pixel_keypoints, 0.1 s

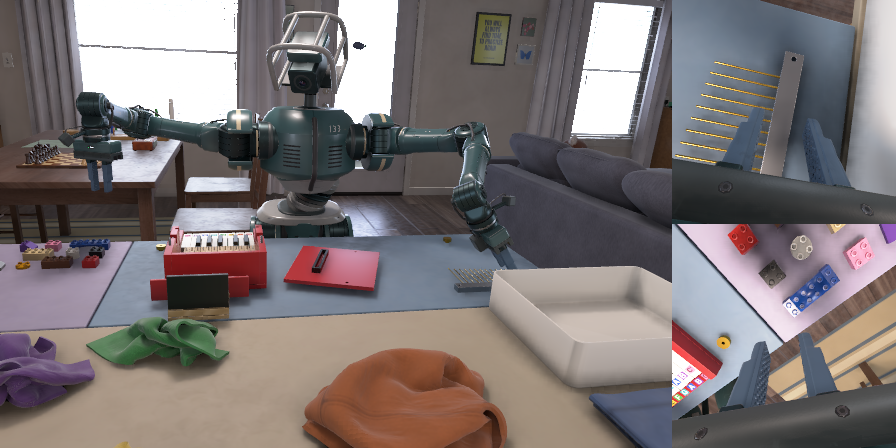R -611 -98 1331, -4 95 30, -97 -11 23, 28. L 413 98 1233, 53 78 35, 18 29 -94, 38. Base. Camera 507, 4 -95 -30

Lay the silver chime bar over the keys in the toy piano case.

R262374500 L643517503670580503658567503 B500500500
